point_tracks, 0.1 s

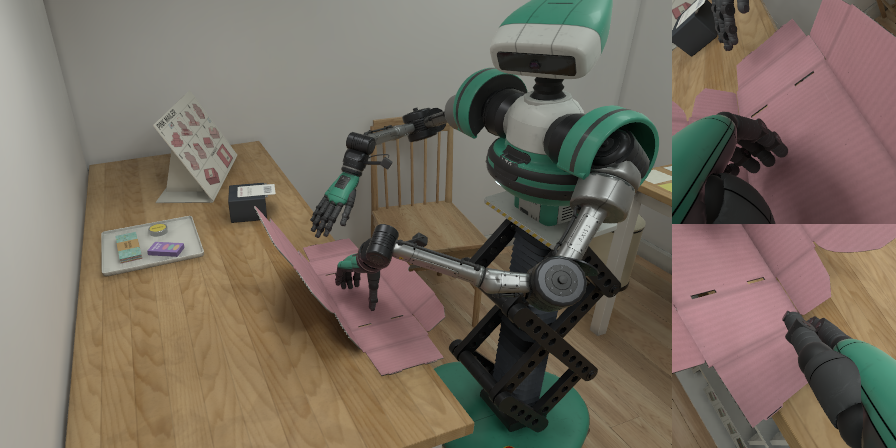R 32 -3 1487, 12 83 54, -66 47 -58, 29, tips 55 104 74, 27 143 97, 4 152 103, -18 145 97, -40 123 85. L 62 160 1232, 0 87 49, 41 45 -80, 76, tips 15 -2 124, 21 -92 125, 4 -92 125, -13 -93 122, -28 -93 108. Base. Camera 1605, -2 -88 -47
0: (341.6, 184.3, 1.422)
1: (352.0, 217.8, 1.501)
2: (340.6, 226.0, 1.473)
3: (0.055, 0.104, 0.074)
4: (0.027, 0.143, 0.097)
5: (0.004, 0.152, 0.103)
6: (-0.018, 0.145, 0.097)
7: (-0.040, 0.123, 0.085)
10: (363.3, 248.4, 1.173)
11: (371.6, 304.3, 1.194)
12: (353.1, 281.4, 1.270)
13: (0.015, -0.002, 0.124)
14: (0.021, -0.092, 0.125)
15: (0.004, -0.092, 0.125)
16: (-0.013, -0.093, 0.122)
17: (-0.028, -0.093, 0.108)
base: (0.000, 0.000, 0.000)

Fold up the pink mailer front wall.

0: (353.8, 182.9, 1.435)
1: (360.5, 218.8, 1.508)
2: (349.8, 225.7, 1.475)
4: (0.026, 0.143, 0.097)
5: (0.004, 0.153, 0.103)
6: (-0.018, 0.146, 0.097)
10: (363.1, 252.3, 1.178)
11: (371.5, 308.0, 1.199)
12: (353.1, 285.0, 1.275)
13: (0.014, -0.002, 0.124)
14: (0.021, -0.093, 0.125)
15: (0.004, -0.093, 0.125)
17: (-0.028, -0.094, 0.107)
